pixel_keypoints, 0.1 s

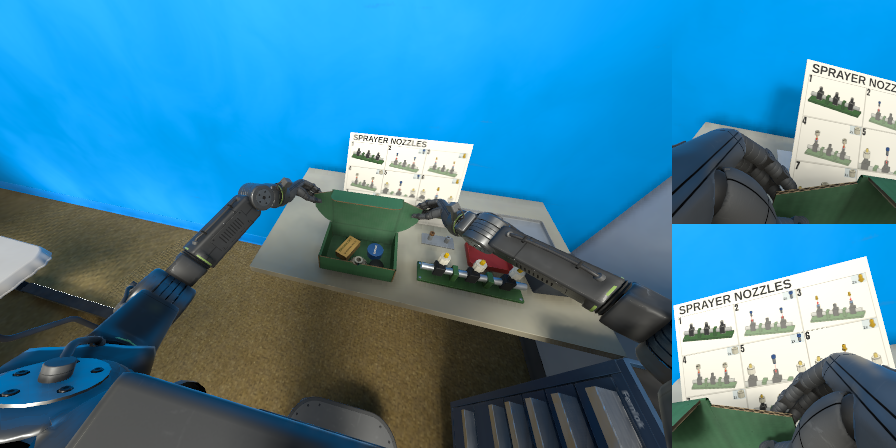R 239 -35 659, -72 10 69, 47 -66 59, 19, tips 13 24 105, 18 55 105, 3 56 105, -11 56 103, -23 57 92. L -55 -85 706, 82 36 44, 3 74 -67, 19, tips 13 -24 105, 18 -55 105, 3 -55 105, -11 -56 102, -24 -57 92. Base. Camera 636, 0 -68 -73

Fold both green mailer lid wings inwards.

R624471500578485505581476495t500506500i500495500m500495500r500494499l500495500 L447433500482462505482454495t500494500i500505500m500505500r500505500l500506500 B500500500
